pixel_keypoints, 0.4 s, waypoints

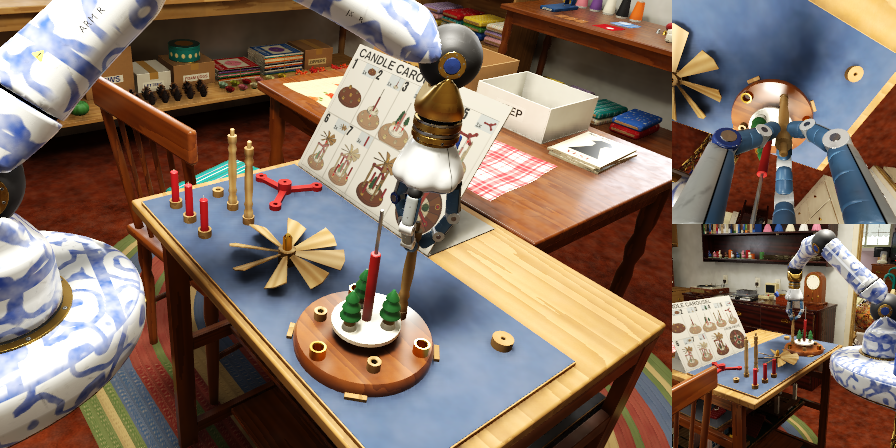R 109 19 819, -9 85 52, 52 49 -70, 9, tips 0 -13 145, 11 6 146, -10 6 146. Base. Camera 606, 9 -85 -52

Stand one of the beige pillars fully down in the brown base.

R593404500570510503585529498t500496500i503502500m497502500 B500500500
